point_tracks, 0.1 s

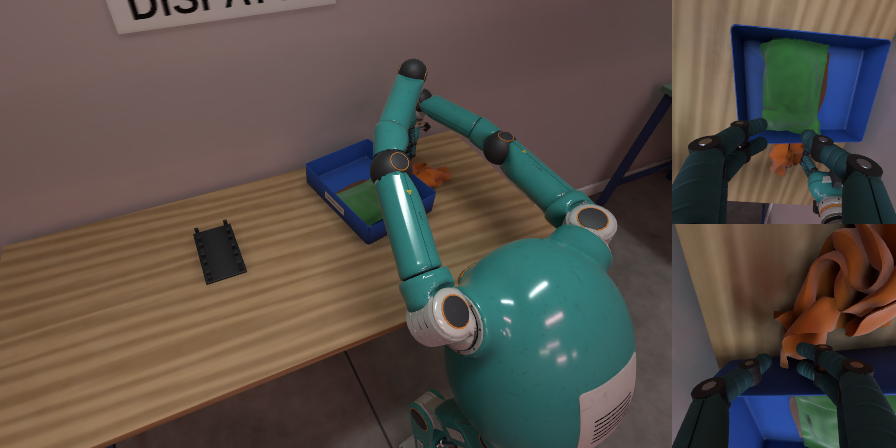R 229 -249 1487, -18 62 77, 43 75 -50, 27, tips 0 -22 146, 12 21 147, -12 22 147. L 176 -232 1216, -7 62 78, -56 -67 49, 36, tips 0 27 146, 12 -26 147, -12 -26 147. Base. Camera 977, 1 -69 -72
0: (408.7, 127.7, 1.395)
1: (395.0, 149.9, 1.498)
2: (401.6, 158.5, 1.475)
3: (0.000, -0.022, 0.146)
4: (0.012, 0.021, 0.147)
5: (-0.012, 0.022, 0.147)
10: (402.5, 110.8, 1.122)
11: (388.7, 139.2, 1.229)
12: (400.7, 150.2, 1.202)
13: (0.000, 0.027, 0.146)
14: (0.012, -0.026, 0.147)
15: (-0.012, -0.026, 0.147)
base: (0.000, 0.000, 0.000)

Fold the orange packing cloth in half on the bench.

0: (407.6, 130.4, 1.403)
1: (394.0, 152.3, 1.507)
2: (400.6, 160.8, 1.483)
10: (402.4, 110.8, 1.122)
11: (388.6, 139.2, 1.229)
12: (400.6, 150.2, 1.202)
